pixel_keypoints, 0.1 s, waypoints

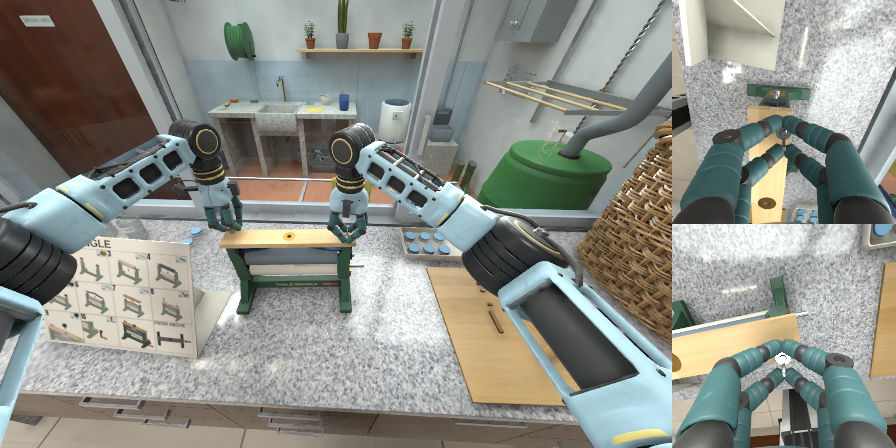R 28 23 557, -1 76 65, 98 12 -13, 0, tips 18 -8 129, 19 5 128, -19 7 130, -19 -6 130. L -271 3 579, 1 77 64, -8 -64 76, 0, tips 19 5 128, 19 -8 130, -19 -6 130, -19 7 130. Base. Camera 632, 0 -76 -65

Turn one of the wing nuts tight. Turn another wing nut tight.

R513450500504509510517515494t500488501i500513502m500514501r500486501 L377439498398494507390506490t499513502i500488501m500486500r500514500 B500499500
